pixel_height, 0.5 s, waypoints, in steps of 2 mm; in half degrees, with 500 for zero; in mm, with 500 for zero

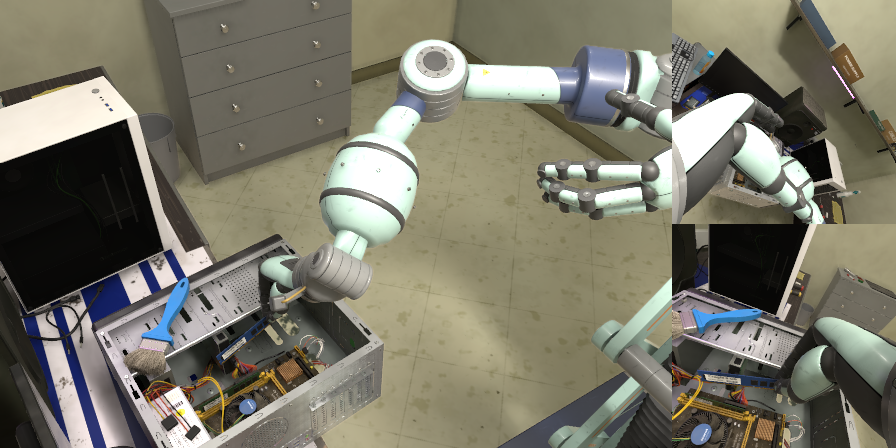R -114 766 619, -25 97 -4, -47 -9 88, 0, tips 14 41 124, 17 52 125, 7 44 65, -10 38 58. L 235 357 502, -67 18 72, 67 -27 69, 96, tips 15 12 123, 21 -106 124, 4 -106 125, -13 -107 122. Camera 1598, -1 68 73, 100 1 0

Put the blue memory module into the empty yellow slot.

R272339381500500500500t504524490i504477488m500500500r500500500 L584135620
